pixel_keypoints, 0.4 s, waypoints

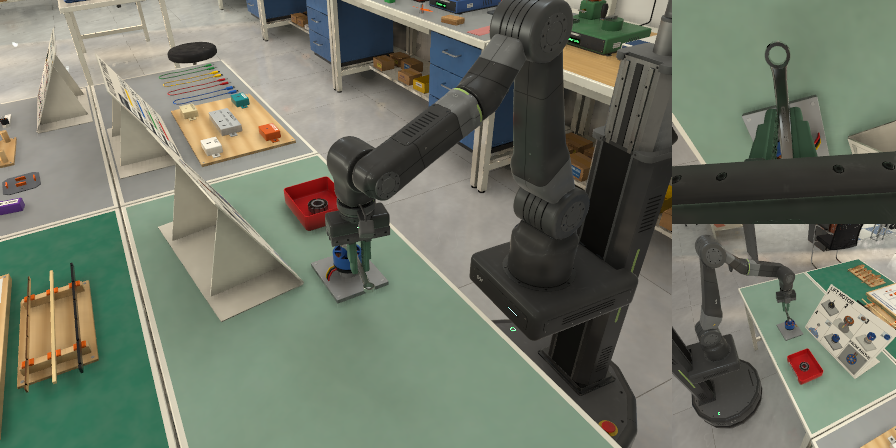R 46 80 1032, 7 82 56, -97 19 -17, 12. Camera 749, -7 -82 -56

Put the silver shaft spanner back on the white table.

R524491463531568465521571467
